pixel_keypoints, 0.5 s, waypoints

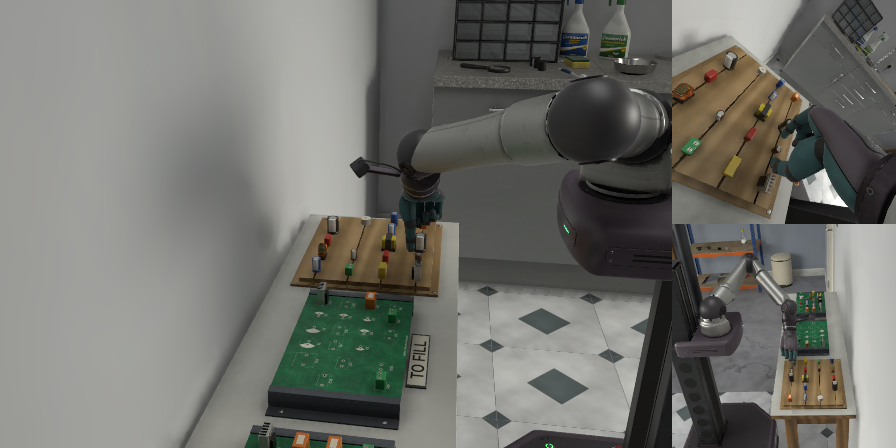R 141 27 1276, 2 91 42, 16 -42 89, 21, tips 15 22 124, 16 72 125, 7 44 74, -10 41 66, -21 39 60. Base. Camera 586, -1 -92 -39

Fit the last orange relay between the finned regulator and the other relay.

R588391624585477623586467616t500500500i500500500m500500500r500500500l500500500
